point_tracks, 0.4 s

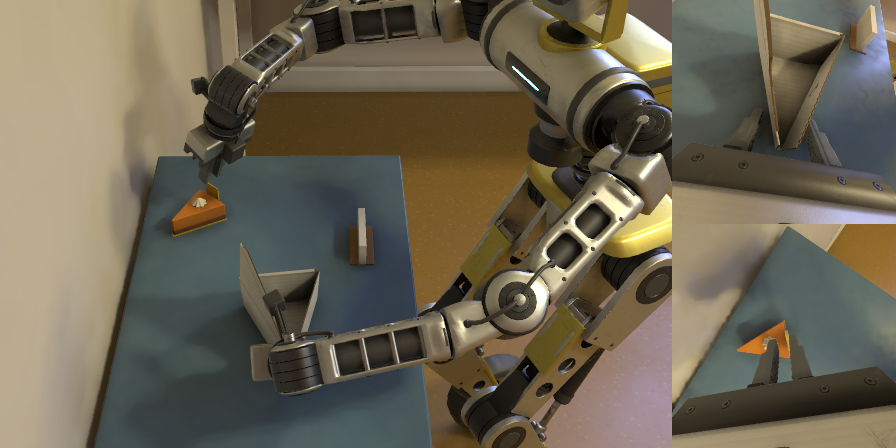R -216 -89 1662, -27 57 78, 67 -47 57, 16. L -70 191 1428, -9 5 99, 99 -7 9, 56. Base. Camera 1835, 0 -77 -63
0: (221.6, 125.9, 1.569)
1: (201.5, 175.7, 1.652)
2: (217.0, 166.6, 1.672)
10: (291.6, 359.8, 1.308)
11: (313.4, 350.0, 1.431)
12: (262.1, 354.4, 1.424)
base: (0.000, 0.000, 0.000)

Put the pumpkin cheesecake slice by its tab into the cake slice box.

0: (224.0, 141.7, 1.590)
1: (204.1, 190.1, 1.673)
2: (219.4, 180.9, 1.694)
10: (291.5, 359.8, 1.308)
11: (313.3, 350.1, 1.431)
12: (262.0, 354.4, 1.424)
